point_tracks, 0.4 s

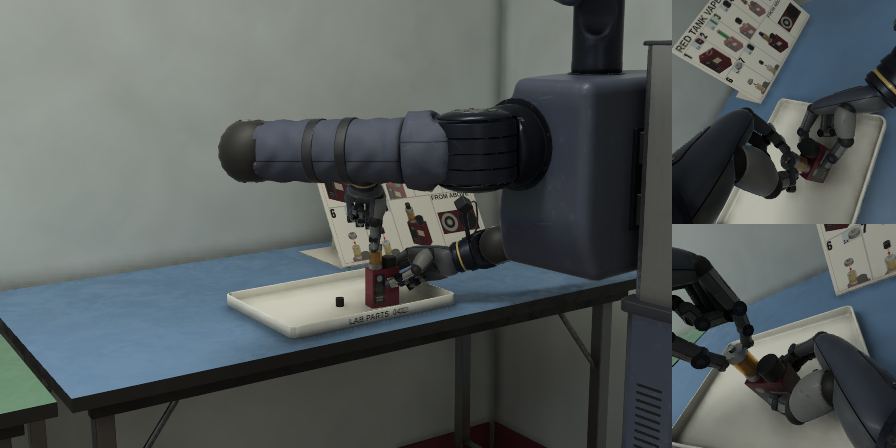R 95 107 1815, -81 51 -29, -42 -18 89, 23, tips 15 27 124, 24 65 126, 6 66 125, -10 43 56, -22 42 51. L 73 35 1788, 2 98 21, -9 21 -97, 9, tips 15 -30 124, 16 -64 125, 6 -44 63, -10 -41 57, -22 -41 52. Base. Camera 532, -2 -98 -21
0: (434.8, 246.6, 1.849)
1: (390.6, 281.9, 1.796)
2: (380.0, 276.7, 1.834)
3: (0.015, 0.027, 0.124)
4: (0.024, 0.065, 0.126)
5: (0.006, 0.066, 0.125)
6: (-0.010, 0.043, 0.056)
7: (-0.022, 0.042, 0.051)
10: (373.3, 178.4, 1.763)
11: (373.7, 243.7, 1.774)
12: (374.4, 240.1, 1.802)
13: (0.015, -0.030, 0.124)
14: (0.016, -0.064, 0.125)
15: (0.006, -0.044, 0.063)
16: (-0.010, -0.041, 0.057)
17: (-0.022, -0.041, 0.052)
base: (0.000, 0.000, 0.000)

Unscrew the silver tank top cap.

0: (434.6, 246.7, 1.850)
1: (388.5, 281.1, 1.803)
2: (381.6, 277.7, 1.828)
3: (0.021, 0.059, 0.111)
4: (0.021, 0.047, 0.120)
5: (0.006, 0.053, 0.120)
6: (-0.010, 0.042, 0.056)
7: (-0.021, 0.041, 0.051)
10: (373.3, 178.2, 1.765)
11: (377.8, 242.5, 1.782)
12: (370.4, 240.8, 1.797)
13: (0.018, -0.047, 0.119)
14: (0.018, -0.048, 0.120)
16: (-0.010, -0.044, 0.055)
17: (-0.021, -0.041, 0.051)
